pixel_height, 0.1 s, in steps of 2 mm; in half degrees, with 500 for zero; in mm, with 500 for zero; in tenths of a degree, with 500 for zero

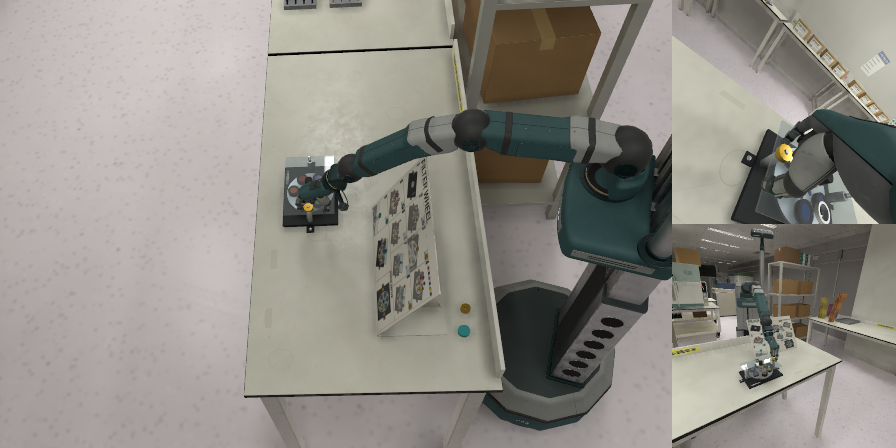R -153 1580 1015, -1 100 1, -98 -1 18, 34, tips 15 14 124, 17 83 126, 6 44 74. Base. Camera 2565, -5 85 52, 100 6 0

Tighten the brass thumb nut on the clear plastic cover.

R317203492500503500499t500500500i496497500m500500500 B500500498
